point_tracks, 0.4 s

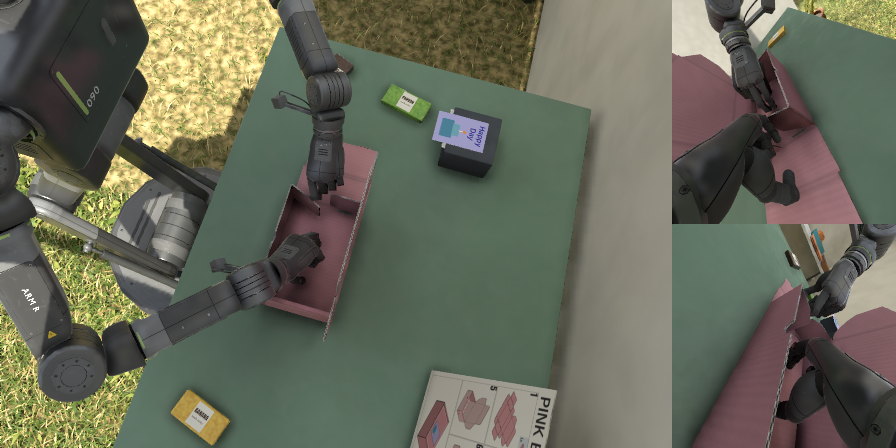R -64 86 1170, 31 38 87, 37 -89 26, 54, tips 12 13 123, 23 82 125, 7 83 125, -9 40 65, -21 39 59. L -28 -93 1213, 11 36 93, 19 -92 34, 29, tips 16 -17 107, 16 -77 108, 6 -43 74, -10 -40 66, -22 -39 59. Base. Camera 1153, 3 -33 -94
0: (282.8, 243.7, 1.065)
1: (298.3, 279.4, 1.160)
2: (311.7, 247.5, 1.179)
3: (0.012, 0.013, 0.123)
4: (0.023, 0.082, 0.125)
5: (0.007, 0.083, 0.125)
6: (-0.009, 0.040, 0.065)
7: (-0.021, 0.039, 0.059)
10: (314.7, 155.0, 1.101)
11: (324.4, 171.0, 1.221)
12: (320.1, 190.7, 1.204)
13: (0.016, -0.017, 0.107)
14: (0.016, -0.077, 0.108)
15: (0.006, -0.043, 0.074)
16: (-0.010, -0.040, 0.066)
17: (-0.022, -0.039, 0.059)
base: (0.000, 0.000, 0.000)

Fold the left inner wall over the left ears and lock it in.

0: (282.4, 246.3, 1.075)
1: (296.6, 282.8, 1.169)
2: (310.7, 249.5, 1.190)
3: (0.015, 0.011, 0.125)
4: (0.024, 0.083, 0.126)
5: (0.006, 0.084, 0.125)
10: (333.5, 128.9, 1.125)
11: (336.8, 150.3, 1.244)
12: (332.7, 168.7, 1.225)
13: (0.015, -0.016, 0.107)
15: (0.006, -0.043, 0.075)
17: (-0.021, -0.039, 0.058)
